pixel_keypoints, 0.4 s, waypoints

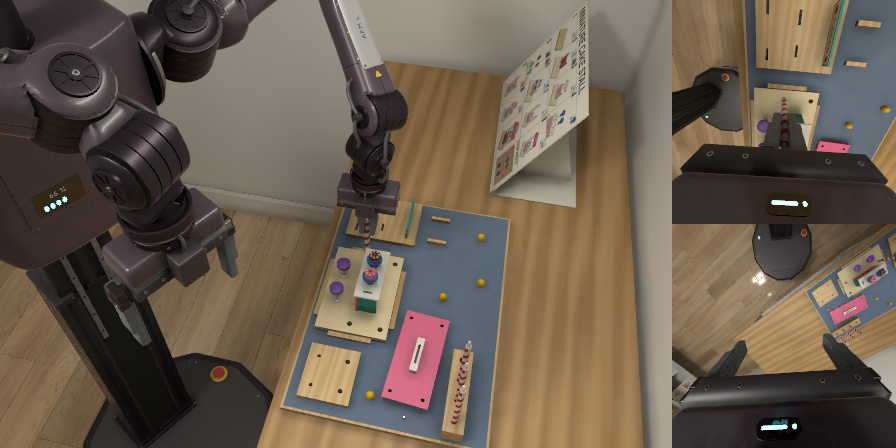R -164 81 716, 2 65 76, 70 -55 46, 110. L 62 7 1287, 2 65 76, 97 17 -17, 9. Base. Camera 1114, -2 -65 -76

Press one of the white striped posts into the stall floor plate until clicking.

R326503500 L532442503536506503525505502 B500500500
